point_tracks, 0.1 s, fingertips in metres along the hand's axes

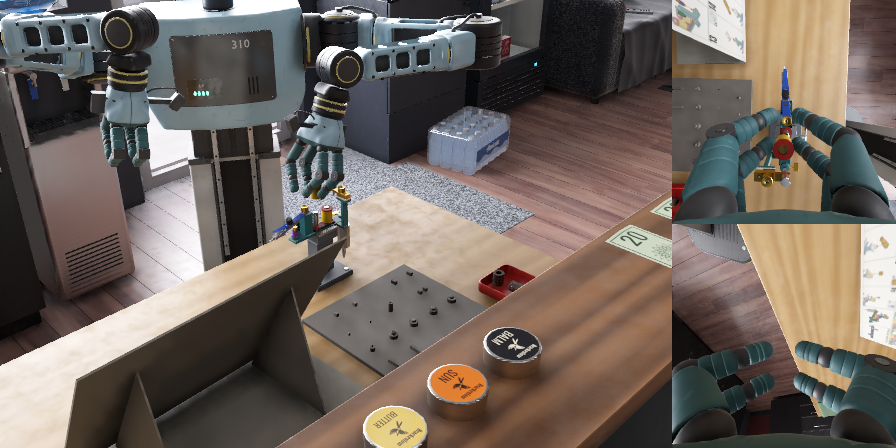R -343 -92 1239, -16 90 41, 40 44 -80, 18, tips 19 -17 109, 19 17 109, -19 17 109, -19 -17 109. L -49 -64 1382, -25 94 22, -68 -33 65, 14, tips 19 16 131, 19 -14 130, -19 -17 130, -19 16 131. Base. Camera 1639, -3 -87 -49
0: (125.8, 93.9, 1.189)
1: (120.1, 161.4, 1.254)
2: (124.3, 170.5, 1.223)
3 thumb: (0.019, -0.017, 0.109)
4 index: (0.019, 0.017, 0.109)
5 middle: (-0.019, 0.017, 0.109)
6 ring: (-0.019, -0.017, 0.109)
10: (324.3, 122.4, 1.356)
11: (301.5, 184.5, 1.393)
12: (313.9, 190.2, 1.371)
13 thumb: (0.019, 0.016, 0.131)
14 index: (0.019, -0.014, 0.130)
15 middle: (-0.019, -0.017, 0.130)
16 ring: (-0.019, 0.016, 0.131)
base: (0.000, 0.000, 0.000)

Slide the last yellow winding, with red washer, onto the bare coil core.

0: (125.9, 93.7, 1.190)
1: (120.2, 161.2, 1.254)
2: (124.4, 170.3, 1.224)
5 middle: (-0.019, 0.018, 0.109)
10: (323.7, 128.5, 1.364)
11: (300.9, 190.0, 1.401)
12: (313.1, 195.8, 1.380)
15 middle: (-0.019, -0.015, 0.130)
16 ring: (-0.019, 0.013, 0.130)
